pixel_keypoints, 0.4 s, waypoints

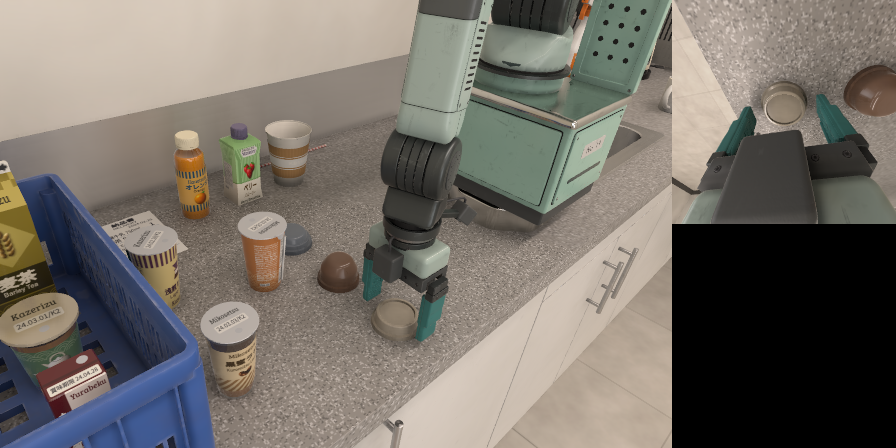R 85 116 672, -5 83 56, -66 -44 60, 88. Camera 492, 5 -83 -56

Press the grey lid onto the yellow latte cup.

R571530511589668510532604509
